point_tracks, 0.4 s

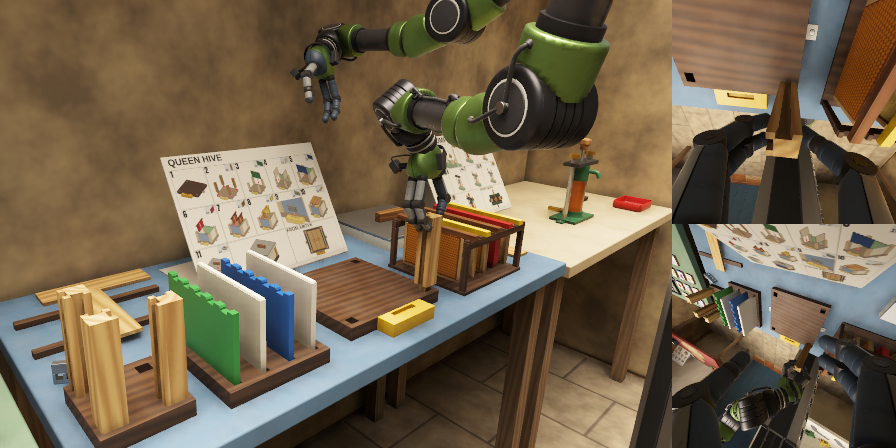R -37 -269 1167, 0 95 -30, 48 27 84, 75, tips 0 -46 146, 12 46 147, -12 46 147. L 186 -4 1005, 8 99 12, 73 -14 67, 27, tips 0 22 145, 12 -22 146, -12 -22 146. Base. Camera 455, 3 -96 -29
0: (319.4, 60.4, 1.204)
1: (308.1, 95.5, 1.128)
2: (329.1, 114.5, 1.207)
3: (0.000, -0.046, 0.146)
4: (0.012, 0.046, 0.147)
5: (-0.012, 0.046, 0.147)
10: (425.4, 159.8, 0.991)
11: (436.3, 219.3, 1.021)
12: (421.9, 222.6, 0.990)
13: (0.000, 0.022, 0.145)
14: (0.012, -0.022, 0.146)
15: (-0.012, -0.022, 0.146)
base: (0.000, 0.000, 0.000)

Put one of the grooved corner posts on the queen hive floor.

0: (319.4, 60.5, 1.204)
1: (308.1, 95.5, 1.128)
2: (329.1, 114.6, 1.207)
3: (0.000, -0.047, 0.146)
10: (425.2, 167.5, 0.995)
11: (433.8, 227.0, 1.020)
12: (423.9, 229.4, 0.999)
13: (0.000, 0.008, 0.140)
14: (0.012, -0.010, 0.143)
15: (-0.012, -0.010, 0.143)
